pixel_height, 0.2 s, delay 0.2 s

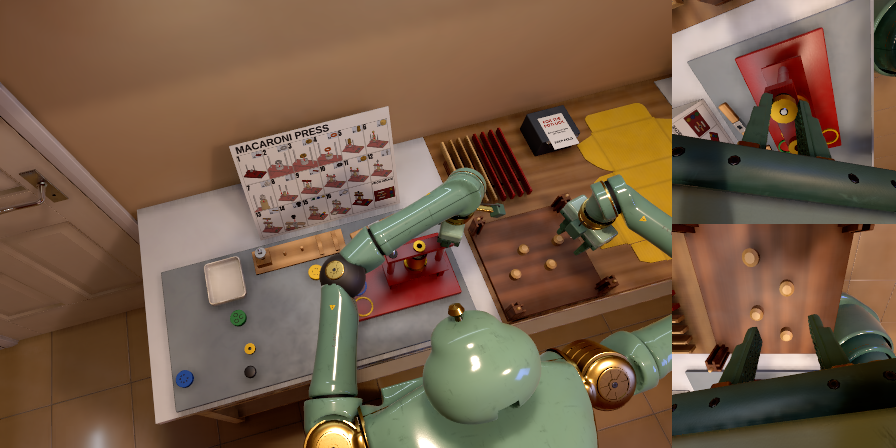R 501 1057 454, 0 100 0, 47 0 -88, 50. L 204 1022 455, 0 100 -1, -28 -1 -96, 25. Base. Camera 1240, -5 90 43, 100 5 0

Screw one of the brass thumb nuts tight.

R570239182500500500500 L446235218501601499492 B500500500
